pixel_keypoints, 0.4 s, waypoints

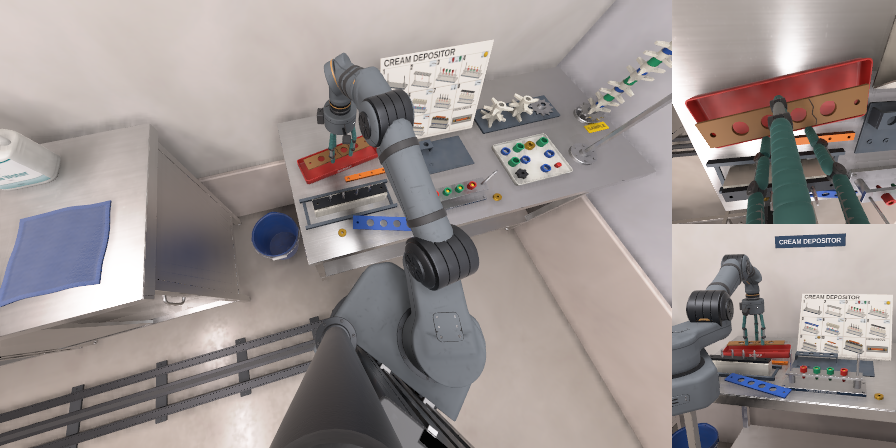R 13 -272 850, 0 37 93, 57 -76 31, 70. Base. Camera 765, 0 -36 -93

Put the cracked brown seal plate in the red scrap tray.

R503357510497404512508383507 B500500500
